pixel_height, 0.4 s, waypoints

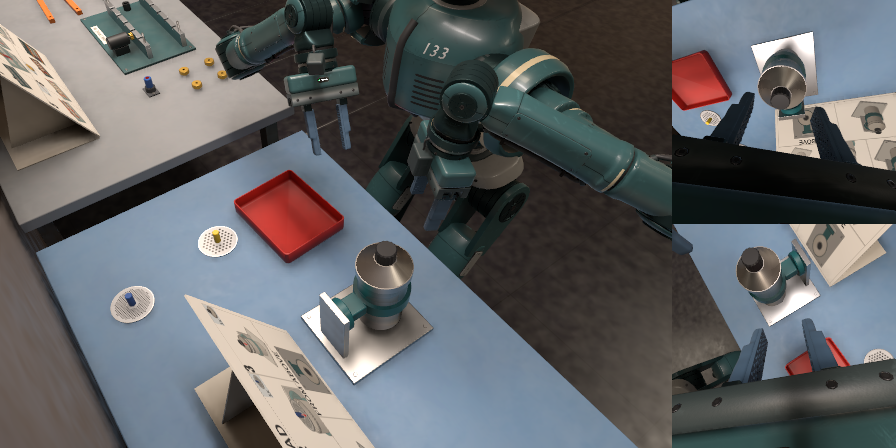R -8 616 700, 17 83 -54, -96 0 -29, 40. L 136 618 567, -14 99 0, 19 3 -98, 64. Base. Camera 928, 0 76 65, 100 0 0

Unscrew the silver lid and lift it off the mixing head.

R342148304506501503500 L395224272497539485500 B500500500
